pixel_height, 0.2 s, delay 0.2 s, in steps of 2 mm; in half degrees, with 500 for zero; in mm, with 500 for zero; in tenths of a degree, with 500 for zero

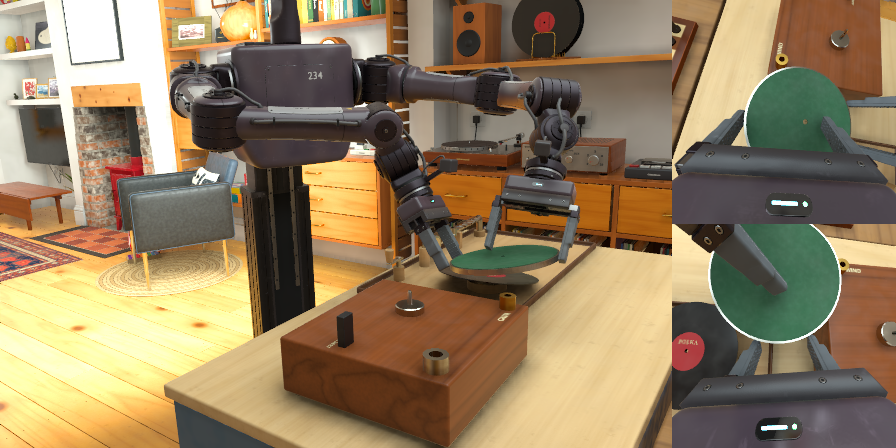R 188 327 1008, 40 82 -41, -53 -16 -83, 66. L 302 293 947, -35 82 -45, -85 -7 53, 110. Base. Camera 1202, -1 24 97, 100 5 0

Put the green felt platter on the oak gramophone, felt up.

R433245454503490501499 L502236467504493506500 B500500500
